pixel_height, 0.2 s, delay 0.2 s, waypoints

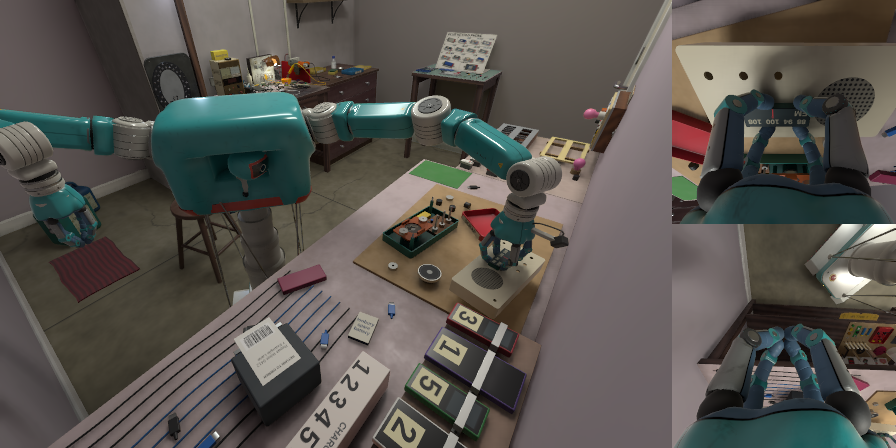R -561 421 520, 1 100 0, 99 -1 16, 5, tips 0 -9 124, 9 0 124, 0 9 123, -9 0 123. L 369 509 527, 0 100 0, -10 0 -100, 34, tips 0 23 122, 24 0 122, 0 -24 122, -24 0 123. Base. Camera 598, -1 60 80, 100 2 0

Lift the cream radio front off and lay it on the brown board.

R081238178500500500499t500500500i500500500m500500500r500500501 L500268065499502501485t500485492i479500489m500522489r524500487 B500500500
